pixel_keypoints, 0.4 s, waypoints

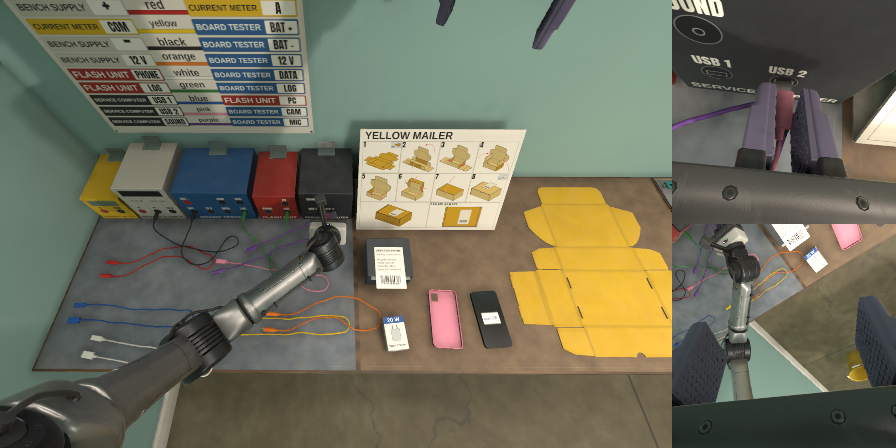R 172 -224 329, 0 48 88, 90 38 -21, 94. L -19 -15 873, 3 -46 89, 100 3 -2, 15. Base. Camera 823, 0 -48 -88

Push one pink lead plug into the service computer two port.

R731069501 L490512506495483506489482505 B500500500
